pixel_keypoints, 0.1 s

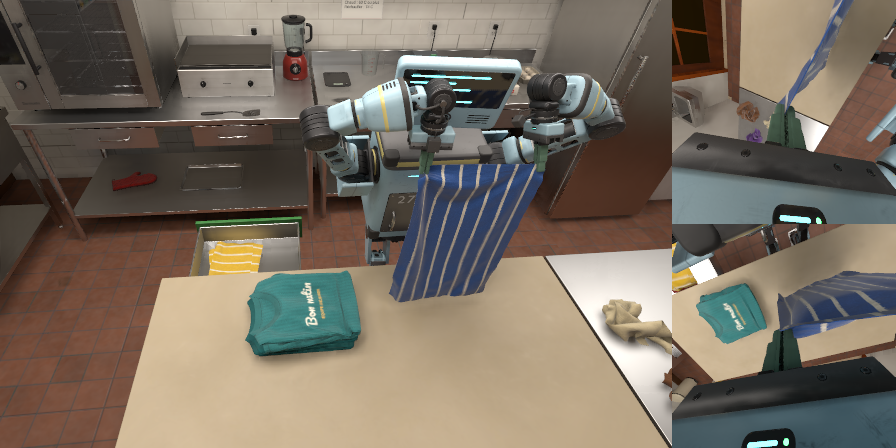R 243 -152 1128, -4 76 65, 100 2 4, 2. L 560 -157 1127, 8 94 34, -12 -33 94, 2. Base. Camera 2004, 3 -75 -67

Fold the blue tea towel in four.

R596371496585428497590429497 L705358497699422500705426493 B500500500
